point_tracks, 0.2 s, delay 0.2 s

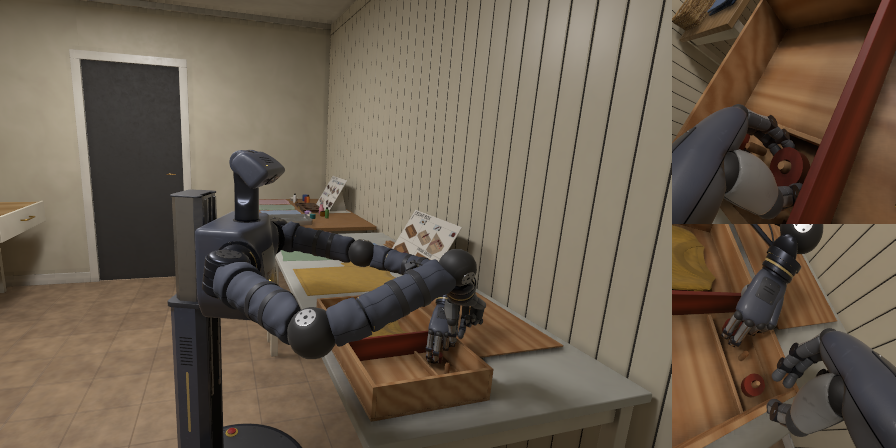R 277 257 923, -3 98 21, 53 -16 83, 19, tips 15 30 124, 23 63 125, 6 64 125, -10 40 66, -22 39 60. L 274 362 1108, -4 98 21, 35 -18 92, 35, tips 15 -21 124, 24 -71 125, 7 -72 125, -10 -43 56, -22 -42 51. Base. Camera 605, 4 -98 -21
0: (459.3, 285.1, 0.898)
1: (451.8, 337.2, 0.907)
2: (456.5, 330.7, 0.939)
3: (0.015, 0.030, 0.124)
4: (0.023, 0.063, 0.125)
5: (0.006, 0.064, 0.125)
6: (-0.010, 0.040, 0.066)
7: (-0.022, 0.039, 0.060)
10: (437.2, 312.9, 1.083)
11: (434.5, 348.4, 1.133)
12: (432.0, 357.9, 1.083)
13: (0.015, -0.021, 0.124)
14: (0.024, -0.071, 0.125)
15: (0.007, -0.072, 0.125)
16: (-0.010, -0.043, 0.056)
17: (-0.022, -0.042, 0.051)
base: (0.000, 0.000, 0.000)

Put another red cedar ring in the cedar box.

0: (459.3, 285.1, 0.898)
1: (451.8, 337.3, 0.907)
2: (456.5, 330.8, 0.939)
4: (0.024, 0.064, 0.125)
5: (0.006, 0.064, 0.126)
7: (-0.021, 0.039, 0.060)
10: (437.7, 309.1, 1.081)
11: (434.7, 346.0, 1.124)
12: (432.9, 352.9, 1.087)
13: (0.018, -0.042, 0.118)
14: (0.022, -0.060, 0.122)
15: (0.006, -0.062, 0.122)
17: (-0.021, -0.042, 0.051)
